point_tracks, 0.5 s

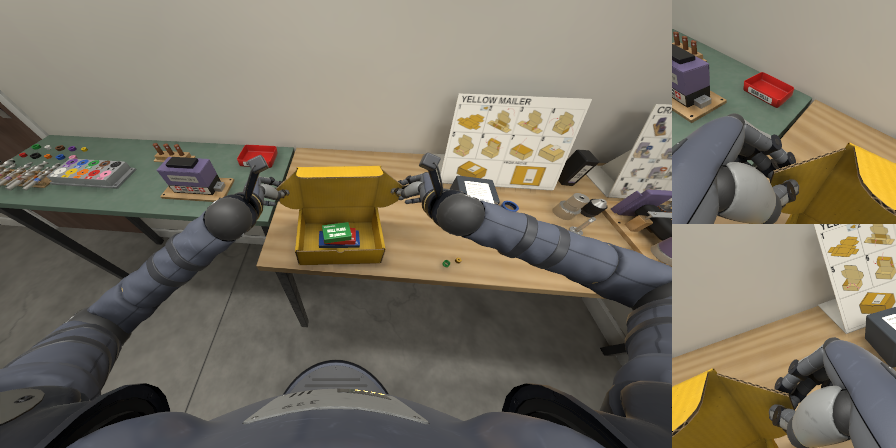R 159 -89 590, -58 2 81, 63 -62 47, 0, tips 16 42 123, 22 54 124, 4 54 125, -13 52 121, -28 53 109. L -136 -84 586, 56 -1 83, 67 59 -45, 0, tips 16 -43 122, 25 -54 125, 4 -55 124, -12 -55 121, -27 -54 110. Base. Head 0 52. Camera 1447, 0 -62 -79
0: (439.1, 181.6, 0.493)
1: (393.4, 191.3, 0.585)
2: (397.2, 187.2, 0.595)
3: (0.016, 0.042, 0.123)
4: (0.022, 0.054, 0.124)
5: (0.004, 0.054, 0.125)
6: (-0.013, 0.052, 0.121)
7: (-0.028, 0.053, 0.109)
10: (241.4, 184.9, 0.486)
11: (285.2, 193.1, 0.581)
12: (280.8, 189.1, 0.590)
13: (0.016, -0.043, 0.122)
14: (0.025, -0.054, 0.125)
15: (0.004, -0.055, 0.124)
16: (-0.012, -0.055, 0.121)
17: (-0.027, -0.054, 0.110)
base: (0.000, 0.000, 0.000)
head: (0.000, 0.909)

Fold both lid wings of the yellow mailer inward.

0: (410.0, 211.2, 0.472)
1: (377.7, 200.8, 0.578)
2: (384.4, 198.6, 0.582)
3: (0.018, 0.068, 0.109)
4: (0.020, 0.039, 0.118)
5: (0.005, 0.045, 0.120)
6: (-0.012, 0.048, 0.120)
10: (273.3, 213.4, 0.467)
11: (301.7, 202.0, 0.574)
12: (294.6, 200.1, 0.579)
13: (0.019, -0.067, 0.109)
14: (0.020, -0.038, 0.117)
15: (0.004, -0.048, 0.121)
16: (-0.012, -0.053, 0.120)
17: (-0.028, -0.054, 0.110)
